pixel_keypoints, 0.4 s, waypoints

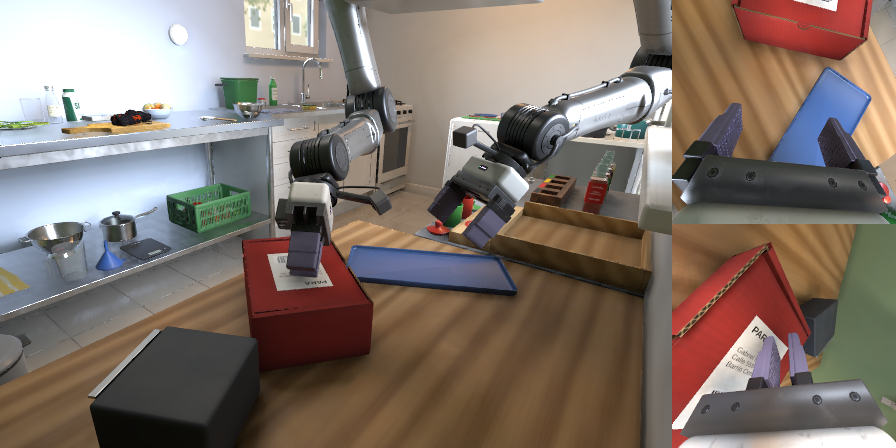R -44 54 528, -11 88 -46, -7 -47 -88, 14. L 187 -2 607, -61 78 12, -27 -35 90, 94. Camera 346, 3 -93 -36

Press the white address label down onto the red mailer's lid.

R473441556 L670404501
